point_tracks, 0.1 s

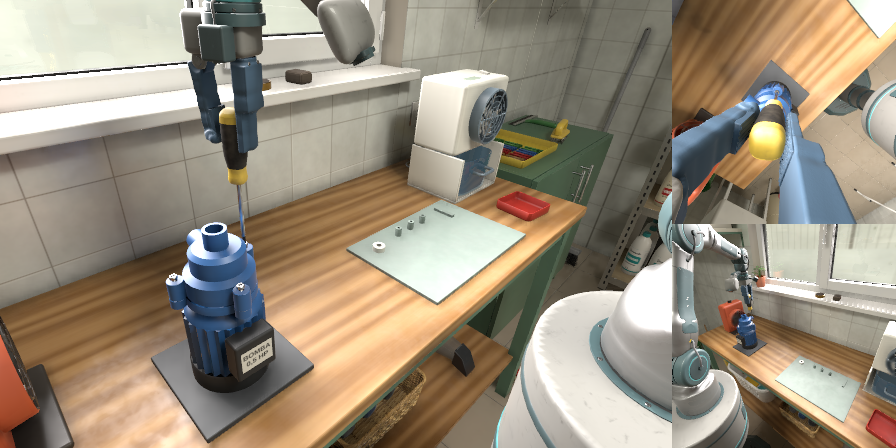R -118 -108 518, -3 87 50, 92 22 -33, 29. Base. Camera 539, 3 -86 -50
0: (234.7, 36.8, 0.459)
1: (227.6, 136.1, 0.526)
2: (259.5, 141.9, 0.511)
base: (0.000, 0.000, 0.000)

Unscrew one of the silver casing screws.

0: (235.0, 37.2, 0.459)
1: (237.1, 138.0, 0.522)
2: (251.3, 139.8, 0.518)
